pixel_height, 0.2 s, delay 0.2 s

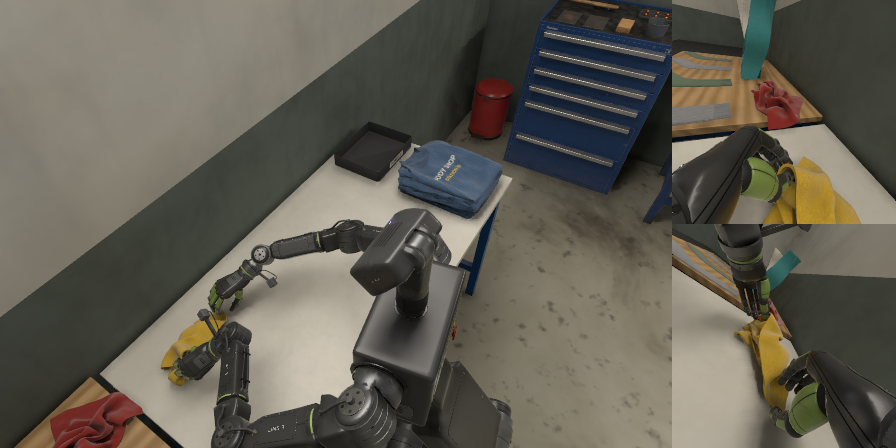R -430 1258 824, -34 91 -23, -74 -41 -53, 30, tips 15 24 124, 21 69 125, 4 70 125, -13 71 122, -28 72 109. L -512 1219 635, -57 70 42, 60 1 80, 1, tips 16 -42 122, 21 -58 125, 4 -57 124, -13 -55 121, -28 -57 109. Base. Camera 1294, -4 73 69, 100 6 0

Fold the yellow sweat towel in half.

R220314025500500500499t500500500i500499500m500500500r500499500l500499500 L183358075500500500499t500494498i500505498m500500500r500499500l500499500 B500500500
